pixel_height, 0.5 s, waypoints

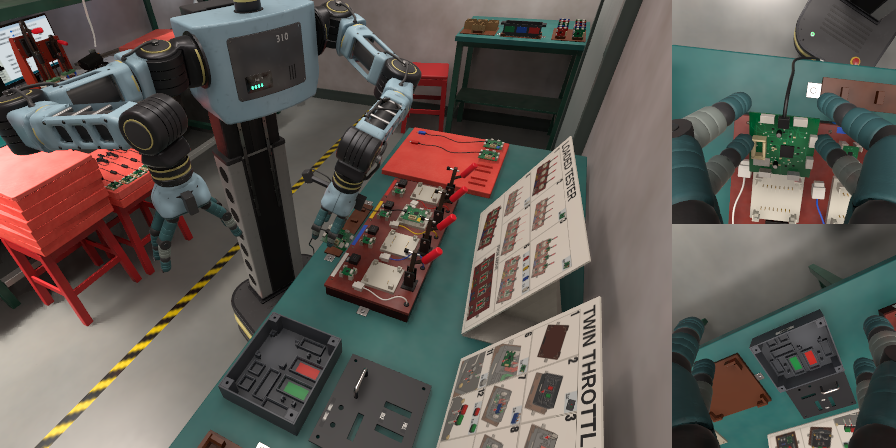R -264 450 510, 0 100 0, 78 0 62, 112, tips 19 -66 131, 19 66 131, -19 66 131, -19 -66 131. L -44 566 667, -31 94 10, 35 2 94, 47, tips 19 32 131, 19 -31 131, -19 -32 131, -19 33 131. Base. Camera 707, -3 64 77, 100 5 0

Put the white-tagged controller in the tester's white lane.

R197240258 L370259084483500466501t500500500i500500500m500514498r500486497
